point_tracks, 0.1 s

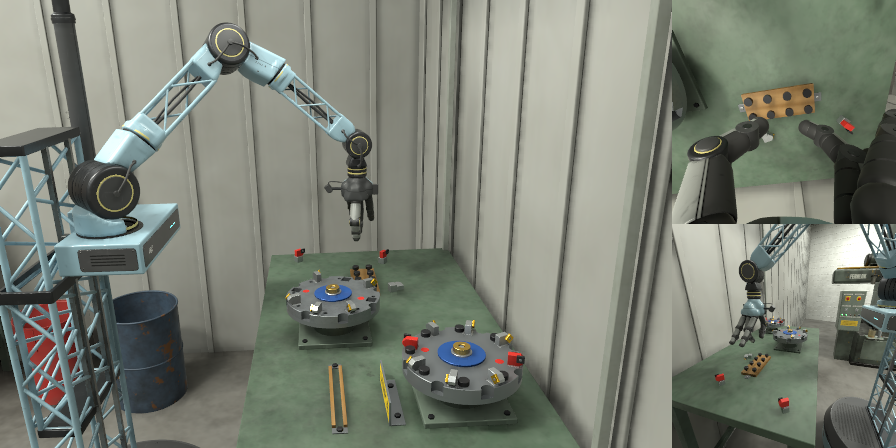R 69 21 1779, 2 95 30, 17 -30 94, 40, tips 0 -33 175, 30 125 157, 0 31 178, -30 120 161. Base. Camera 1595, -3 -95 -31
0: (356.4, 192.8, 1.743)
1: (355.6, 232.5, 1.751)
2: (358.0, 226.6, 1.807)
3: (0.000, -0.033, 0.175)
4: (0.030, 0.125, 0.157)
5: (0.000, 0.031, 0.178)
6: (-0.030, 0.120, 0.161)
base: (0.000, 0.000, 0.000)

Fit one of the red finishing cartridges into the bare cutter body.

0: (364.7, 193.3, 1.796)
1: (362.8, 231.8, 1.806)
2: (367.5, 226.0, 1.860)
4: (0.030, 0.124, 0.158)
5: (0.000, 0.030, 0.178)
6: (-0.030, 0.123, 0.158)
